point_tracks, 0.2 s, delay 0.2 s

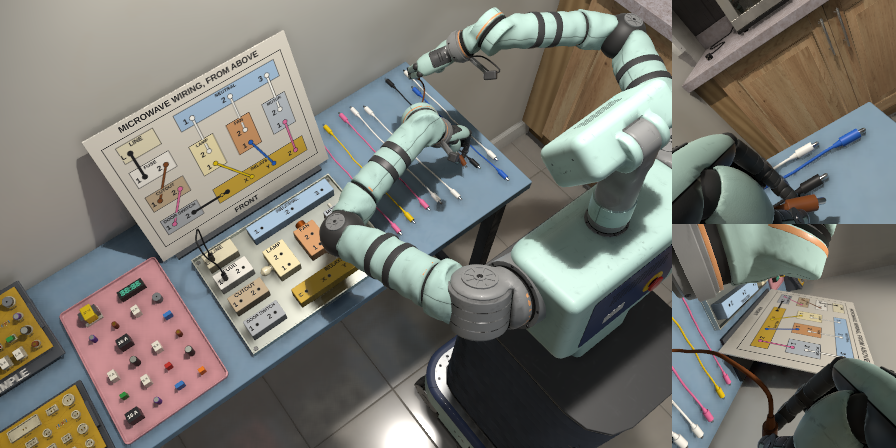R 175 -328 1387, -28 2 96, -90 35 -27, 1, tips 13 29 104, 13 49 106, 6 38 54. L 286 -153 1459, 19 61 77, -68 65 -34, 0, tips 13 -31 104, 13 -51 105, 6 -37 53. Base. Camera 1289, -6 -47 -88
0: (439.1, 58.9, 1.272)
1: (419.2, 71.9, 1.390)
2: (410.7, 74.7, 1.384)
3: (0.013, 0.029, 0.104)
4: (0.013, 0.049, 0.106)
5: (0.006, 0.038, 0.054)
10: (456.6, 118.3, 1.367)
11: (456.2, 159.2, 1.456)
12: (461.6, 153.9, 1.463)
13: (0.013, -0.031, 0.104)
14: (0.013, -0.051, 0.105)
15: (0.006, -0.037, 0.053)
base: (0.000, 0.000, 0.000)

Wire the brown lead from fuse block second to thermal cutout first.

0: (430.7, 52.5, 1.284)
1: (415.9, 78.7, 1.400)
2: (407.5, 79.9, 1.395)
3: (0.013, 0.037, 0.102)
4: (0.014, 0.041, 0.103)
10: (452.9, 116.7, 1.345)
11: (445.3, 154.5, 1.444)
12: (450.0, 148.8, 1.451)
13: (0.014, -0.042, 0.100)
14: (0.015, -0.040, 0.102)
15: (0.005, -0.037, 0.054)
